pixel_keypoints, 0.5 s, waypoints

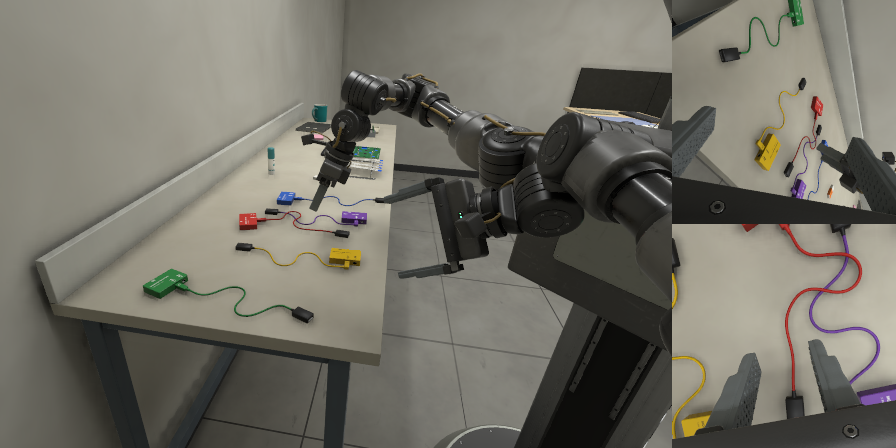R -49 -55 944, -41 82 41, 11 -40 91, 42. L 101 18 589, -79 24 57, -17 -97 17, 110. Camera 454, 5 -90 -44

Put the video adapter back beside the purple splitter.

R517405481504480490509466488 L639489499556457498571577499
